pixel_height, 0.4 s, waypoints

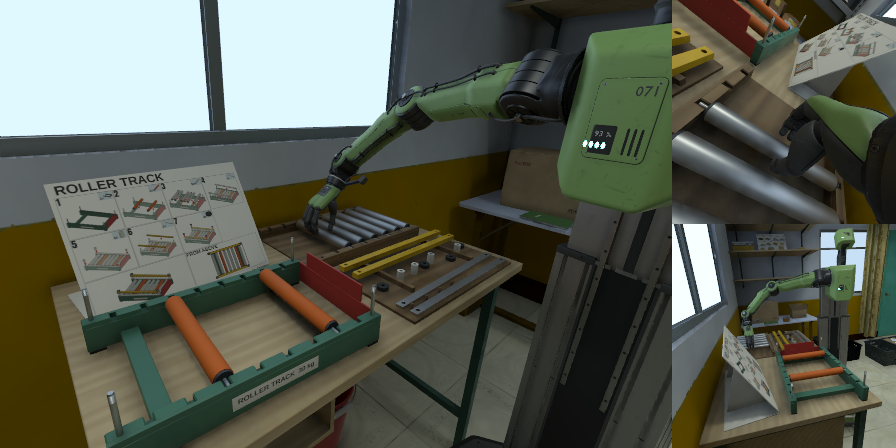R -26 394 1040, 1 100 2, -75 2 -66, 42, tips 15 19 125, 21 75 125, 4 75 126, -13 76 121. Base. Camera 445, 1 34 94, 100 -4 0

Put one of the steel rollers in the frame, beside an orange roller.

R322233035499499499501t500500500i500500500m500500500r500500500 B500500500
